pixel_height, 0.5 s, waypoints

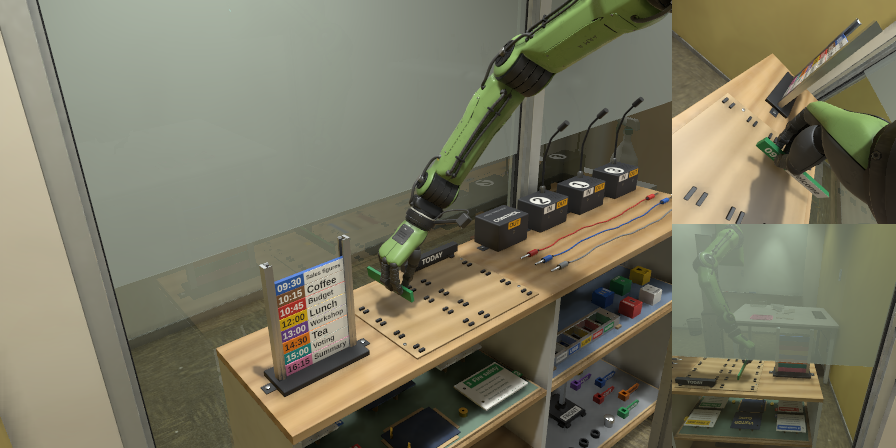R 93 627 1058, -4 99 16, -82 6 -57, 3, tips 15 36 124, 24 55 125, 6 54 126, -10 39 58. Base. Camera 698, -3 41 91, 100 7 0

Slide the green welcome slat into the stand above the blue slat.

R336267139468560509497t501514495i499495498m499493497r500500500 B500500500
